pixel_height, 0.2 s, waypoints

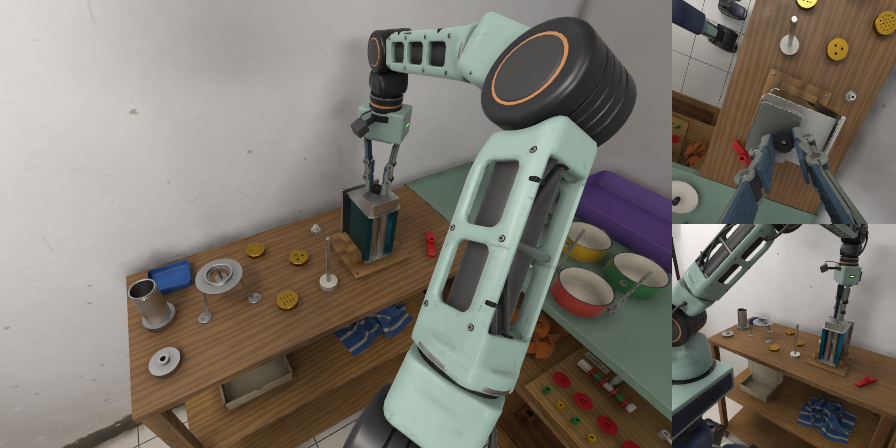R 96 433 629, 0 100 1, -90 -1 43, 25. Base. Camera 668, 0 66 75, 100 0 0

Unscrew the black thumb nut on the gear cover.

R376182234500512500510 B500501500
